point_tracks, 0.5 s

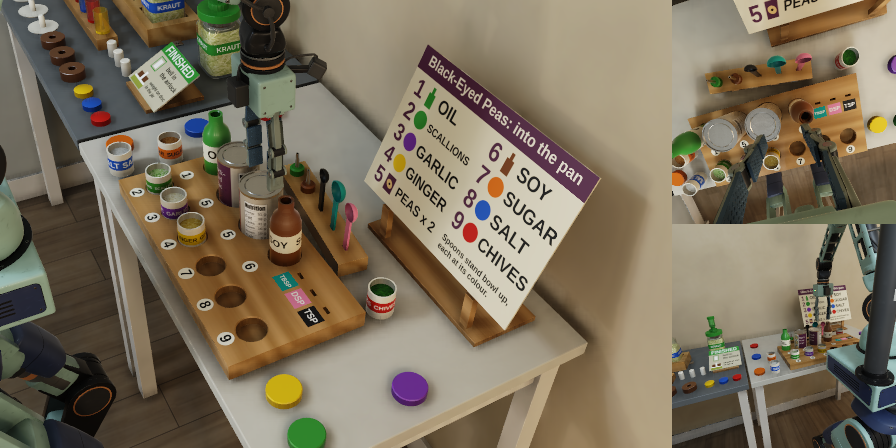R -113 -92 1253, -4 75 65, 50 58 -64, 60. Base. Camera 951, 5 -75 -65
0: (262.5, 99.5, 1.174)
1: (252.5, 151.2, 1.278)
2: (275.2, 178.5, 1.227)
base: (0.000, 0.000, 0.000)

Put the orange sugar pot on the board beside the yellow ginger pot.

0: (212.9, 75.2, 1.247)
1: (207.1, 125.9, 1.352)
2: (226.7, 150.8, 1.300)
